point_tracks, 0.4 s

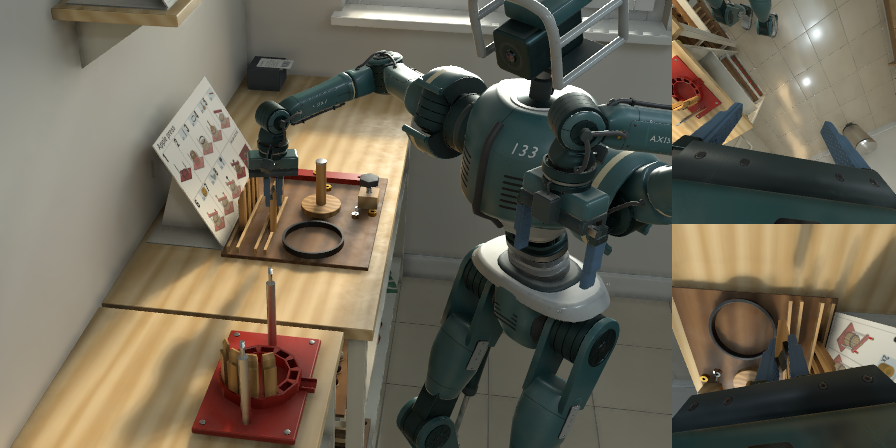R -145 -55 2043, -3 85 52, -99 4 -14, 13. L 302 48 1228, -1 85 52, 59 43 -69, 110. Base. Camera 1158, 1 -85 -52
0: (271.9, 152.7, 1.981)
1: (279.2, 198.9, 2.046)
2: (264.9, 199.5, 2.041)
10: (565.4, 182.0, 1.166)
11: (589.5, 279.9, 1.184)
12: (518.5, 237.3, 1.273)
base: (0.000, 0.000, 0.000)

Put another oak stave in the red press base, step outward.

0: (279.4, 174.6, 1.879)
1: (283.5, 221.8, 1.946)
2: (276.0, 224.5, 1.935)
10: (565.4, 182.1, 1.166)
11: (589.4, 280.0, 1.184)
12: (518.5, 237.4, 1.273)
